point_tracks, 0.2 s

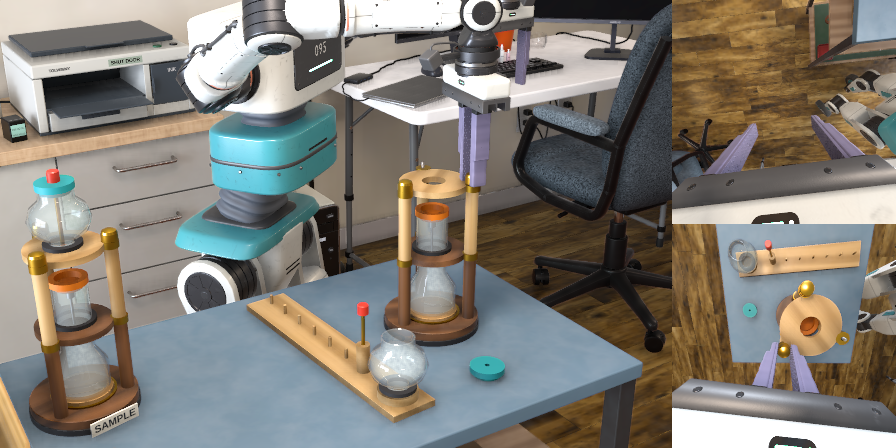R 215 -77 1484, 3 92 38, -36 -35 86, 22. L 363 -311 2074, 2 92 39, -85 22 -48, 100. Base. Camera 779, -2 -92 -39
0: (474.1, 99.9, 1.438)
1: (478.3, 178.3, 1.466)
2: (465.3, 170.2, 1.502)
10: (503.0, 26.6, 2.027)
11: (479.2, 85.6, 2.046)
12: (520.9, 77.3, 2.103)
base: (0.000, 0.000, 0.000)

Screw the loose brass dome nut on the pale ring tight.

0: (474.2, 99.8, 1.438)
1: (480.9, 179.8, 1.459)
2: (463.1, 168.7, 1.509)
10: (503.0, 26.7, 2.027)
11: (479.2, 85.6, 2.046)
12: (520.9, 77.3, 2.103)
